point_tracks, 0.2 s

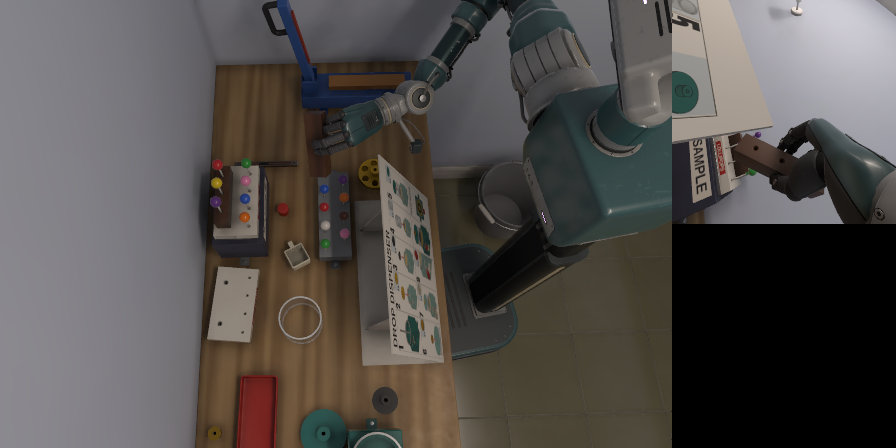R -31 -173 1119, -86 20 47, -35 45 -82, 27, tips 16 23 124, 24 65 125, 6 65 125, -10 43 56, -22 42 51. Camera 1268, 1 -34 -94
0: (370.4, 127.1, 1.063)
1: (324.7, 139.5, 1.139)
2: (316.7, 146.4, 1.100)
3: (0.016, 0.023, 0.124)
4: (0.024, 0.065, 0.125)
5: (0.006, 0.065, 0.125)
6: (-0.010, 0.043, 0.056)
7: (-0.022, 0.042, 0.051)

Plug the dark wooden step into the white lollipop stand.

0: (358.3, 123.7, 1.021)
1: (311.2, 146.2, 1.086)
2: (305.7, 149.7, 1.058)
3: (0.017, 0.044, 0.119)
4: (0.022, 0.055, 0.122)
5: (0.006, 0.055, 0.121)
6: (-0.010, 0.044, 0.056)
7: (-0.021, 0.041, 0.052)
